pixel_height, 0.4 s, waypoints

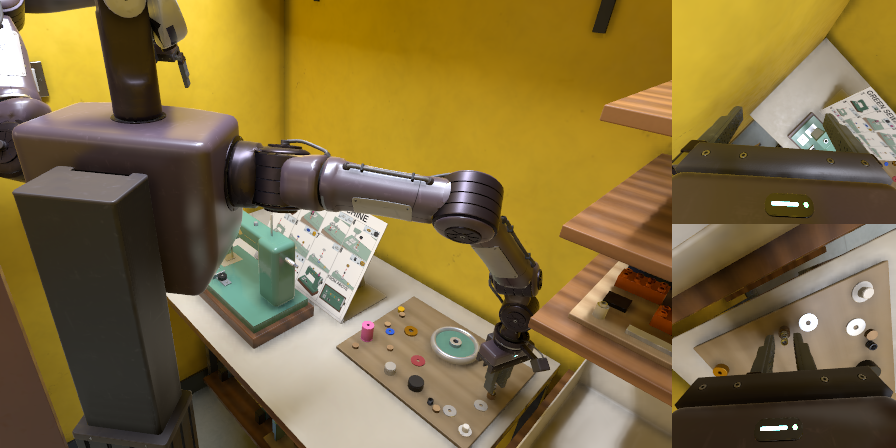R 399 767 694, 0 100 0, -91 0 -41, 25. L -455 268 1257, 5 92 39, 99 0 -11, 110. Base. Camera 822, 3 48 88, 100 -6 0

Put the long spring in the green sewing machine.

R494382056500500500476 L164080554 B500500500
